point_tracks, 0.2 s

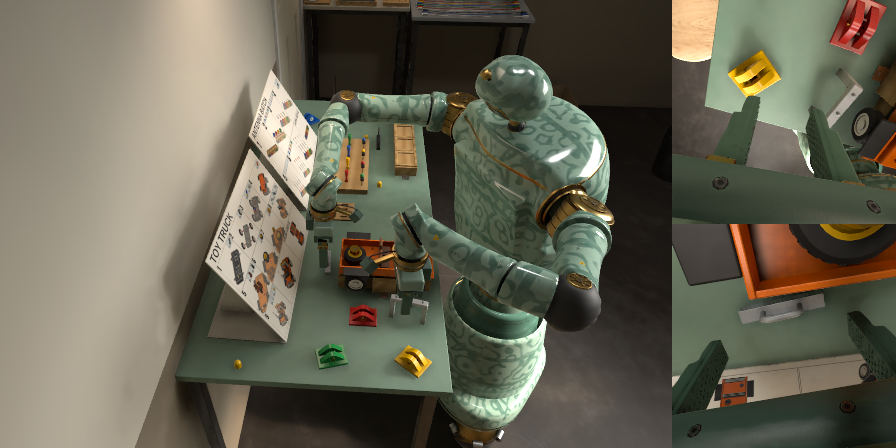R -32 65 1367, -1 75 66, -1 66 -75, 102. L 145 162 1090, 1 74 67, -3 -67 74, 41. Base. Camera 1017, 0 -75 -66
0: (322.8, 213.3, 1.288)
1: (323.7, 232.0, 1.413)
2: (322.4, 263.9, 1.322)
10: (407.9, 260.2, 1.009)
11: (401.3, 288.2, 1.112)
12: (404.8, 310.5, 1.067)
base: (0.000, 0.000, 0.000)

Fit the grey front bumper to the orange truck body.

0: (324.2, 219.8, 1.304)
1: (325.4, 237.8, 1.429)
2: (324.3, 269.7, 1.337)
10: (407.8, 260.1, 1.009)
11: (401.2, 288.2, 1.112)
12: (404.7, 310.5, 1.067)
